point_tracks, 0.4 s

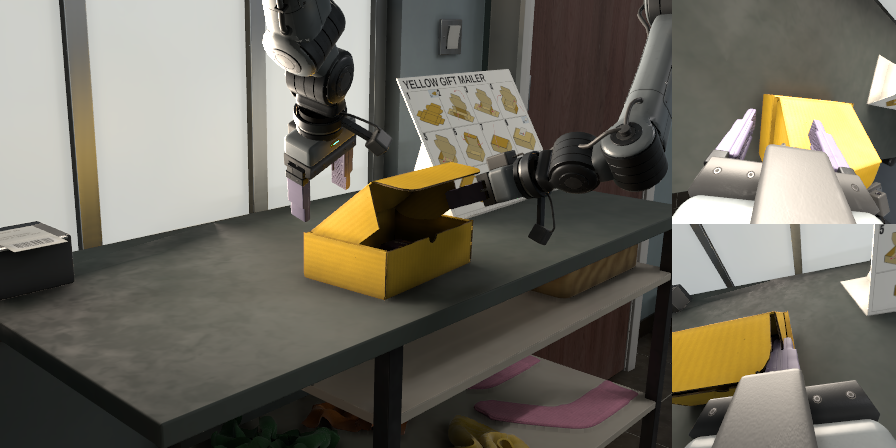R 191 -41 1259, -71 22 67, 65 -18 74, 2. L -21 -42 1135, -1 70 71, 65 -54 54, 77. Base. Camera 384, 1 -97 -25
0: (521.6, 178.0, 1.178)
1: (452.1, 198.3, 1.251)
2: (459.4, 196.2, 1.267)
10: (319.4, 126.9, 1.049)
11: (341.9, 176.0, 1.161)
12: (297.3, 211.3, 1.109)
base: (0.000, 0.000, 0.000)

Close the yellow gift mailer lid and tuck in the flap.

0: (521.9, 178.3, 1.179)
1: (452.5, 198.0, 1.252)
2: (459.4, 196.1, 1.267)
10: (319.4, 135.6, 1.099)
11: (357.8, 181.0, 1.201)
12: (319.9, 221.5, 1.151)
